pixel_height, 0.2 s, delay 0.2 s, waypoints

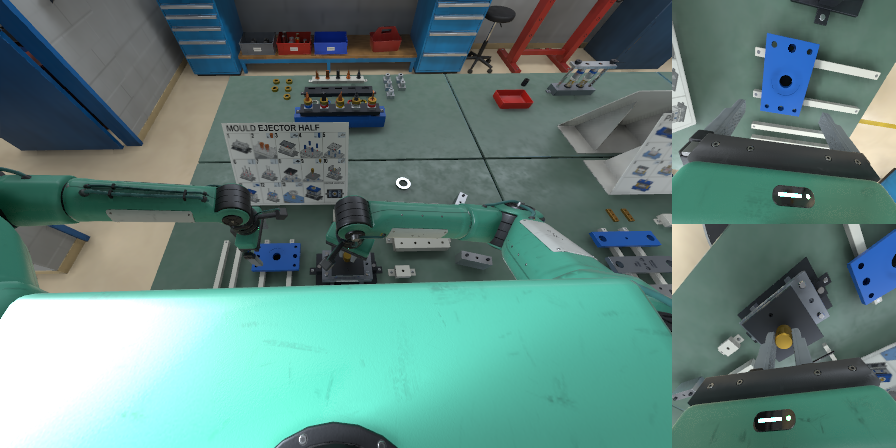R 34 602 230, 0 100 0, -90 0 43, 24. L -222 615 271, 0 100 0, 2 0 -100, 110. Base. Head -2 61. Camera 750, 0 88 48, 100 0 0

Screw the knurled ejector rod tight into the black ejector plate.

R347254149501521500490 L260243136 B500500500
